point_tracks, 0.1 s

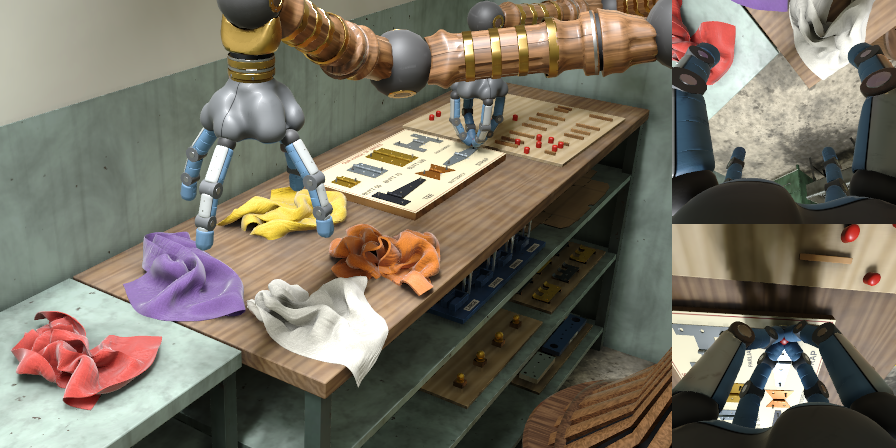R 330 -204 2089, -2 90 43, 24 42 -87, 7, tips 0 -13 178, 14 0 178, 0 13 178, -13 0 178. L -110 -23 1184, -2 90 43, 49 -36 79, 195, tips 0 110 179, 110 0 179, 0 -110 179, -110 0 179. Base. Camera 746, 2 -90 -43
0: (478.0, 88.5, 2.038)
1: (471.2, 135.4, 2.101)
2: (475.4, 139.2, 2.078)
3: (0.000, -0.013, 0.178)
4: (0.014, 0.000, 0.178)
5: (0.000, 0.013, 0.178)
6: (-0.013, 0.000, 0.178)
10: (251.6, 121.0, 1.132)
11: (295.1, 179.9, 1.269)
12: (204.8, 235.6, 1.098)
13: (0.000, 0.110, 0.179)
14: (0.110, 0.000, 0.179)
15: (0.000, -0.110, 0.179)
16: (-0.110, 0.000, 0.179)
base: (0.000, 0.000, 0.000)

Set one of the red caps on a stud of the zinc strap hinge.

0: (477.9, 91.3, 2.040)
1: (471.6, 138.5, 2.101)
2: (474.7, 141.4, 2.083)
3: (0.000, 0.004, 0.167)
4: (-0.011, 0.001, 0.161)
5: (0.000, -0.012, 0.161)
6: (0.012, -0.001, 0.161)
10: (251.6, 121.0, 1.132)
11: (295.1, 180.0, 1.269)
12: (204.8, 235.6, 1.098)
